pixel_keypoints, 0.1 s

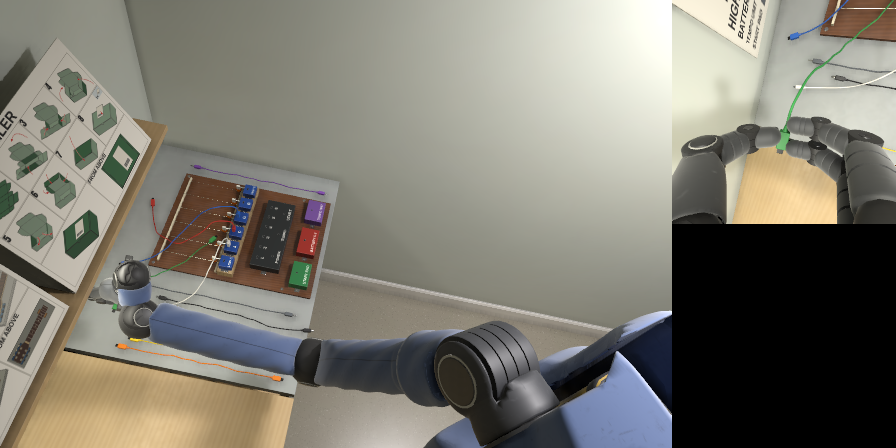R -578 207 1412, -46 33 82, 89 22 41, 6, tips 0 -15 158, 15 13 160, -15 13 160. Base. Camera 1557, 12 -54 -83

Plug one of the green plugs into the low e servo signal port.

R302576485288594484295593483t500504498i500497499m500496498 B500500500
